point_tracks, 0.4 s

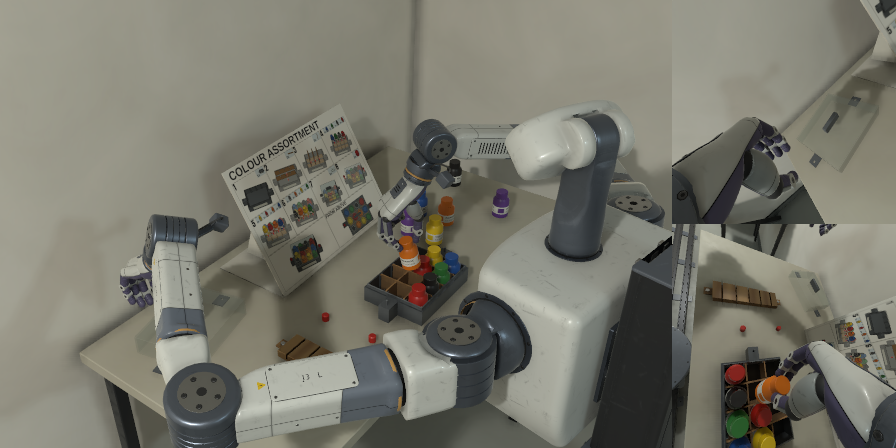R 145 35 1594, 24 79 56, -94 33 -5, 22, tips 15 28 124, 24 64 125, 6 65 125, -10 42 56, -22 42 51. L -310 138 1370, 2 84 55, 68 39 -62, 30, tips 15 -24 124, 21 -69 126, 4 -69 125, -12 -70 122, -28 -72 109. Base. Camera 1833, -2 -84 -55
0: (393.3, 192.7, 1.526)
1: (414.3, 236.5, 1.595)
2: (395.4, 243.1, 1.593)
3: (0.015, 0.028, 0.124)
4: (0.024, 0.064, 0.125)
5: (0.006, 0.065, 0.125)
6: (-0.010, 0.042, 0.056)
7: (-0.022, 0.042, 0.051)
10: (150.6, 245.2, 1.304)
11: (168.5, 307.0, 1.355)
12: (153.3, 294.2, 1.386)
13: (0.015, -0.024, 0.124)
14: (0.021, -0.069, 0.126)
15: (0.004, -0.069, 0.125)
16: (-0.012, -0.070, 0.122)
17: (-0.028, -0.072, 0.109)
base: (0.000, 0.000, 0.000)

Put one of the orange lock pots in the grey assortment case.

0: (395.3, 203.5, 1.542)
1: (412.6, 248.0, 1.609)
2: (400.5, 252.2, 1.608)
3: (0.016, 0.041, 0.120)
4: (0.023, 0.057, 0.124)
5: (0.006, 0.058, 0.122)
6: (-0.011, 0.043, 0.056)
7: (-0.021, 0.042, 0.051)
10: (150.5, 245.4, 1.305)
11: (168.4, 307.1, 1.355)
12: (153.2, 294.3, 1.386)
17: (-0.027, -0.072, 0.109)
